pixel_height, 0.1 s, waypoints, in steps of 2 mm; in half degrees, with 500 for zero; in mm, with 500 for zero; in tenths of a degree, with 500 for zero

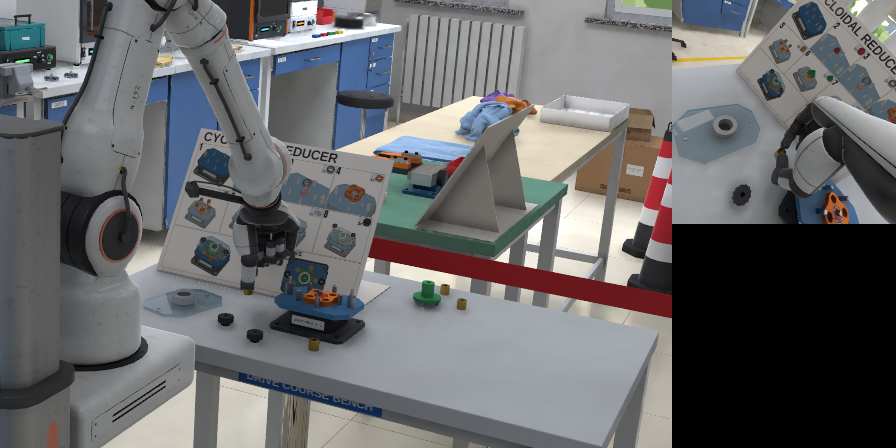R -106 670 1913, 0 100 0, 6 0 100, 2, tips 24 46 155, 26 78 157, 9 62 95, -14 58 84, -30 57 76. Base. Camera 1565, 2 27 96, 100 -7 0

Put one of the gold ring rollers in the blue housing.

R262268467500500500498t501506497i501494497m500500497r500501497l500500498 B500499500
